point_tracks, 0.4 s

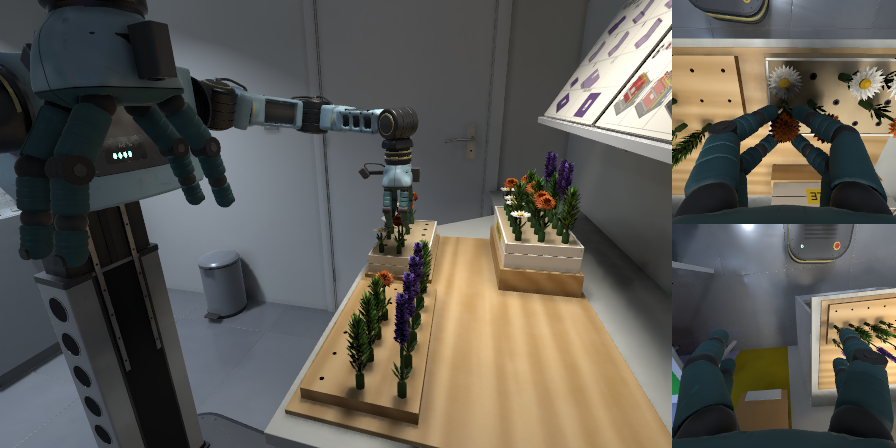R -147 -9 269, 6 95 32, 42 -31 85, 112, tips 19 -66 131, 19 66 131, -19 66 131, -19 -66 131. L 149 -11 829, 7 95 32, 33 -32 89, 13, tips 19 15 131, 19 -14 131, -19 -14 130, -19 16 131. Base. Camera 413, -6 -95 -32
0: (103.5, 37.8, 0.232)
1: (50.5, 240.9, 0.213)
2: (207.4, 191.0, 0.326)
3: (0.019, -0.066, 0.131)
4: (0.019, 0.066, 0.131)
5: (-0.019, 0.066, 0.131)
6: (-0.019, -0.066, 0.131)
10: (397.1, 168.1, 0.791)
11: (398.7, 216.3, 0.843)
12: (396.3, 220.5, 0.814)
13: (0.019, 0.015, 0.131)
14: (0.019, -0.014, 0.131)
15: (-0.019, -0.014, 0.130)
16: (-0.019, 0.016, 0.131)
base: (0.000, 0.000, 0.000)

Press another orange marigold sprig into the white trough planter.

0: (101.5, 37.2, 0.232)
1: (48.8, 240.4, 0.213)
2: (206.2, 190.5, 0.326)
10: (396.4, 161.4, 0.786)
11: (398.4, 209.8, 0.842)
12: (395.5, 214.8, 0.807)
13: (0.019, 0.019, 0.131)
14: (0.019, -0.017, 0.131)
15: (-0.019, -0.018, 0.131)
16: (-0.019, 0.019, 0.131)
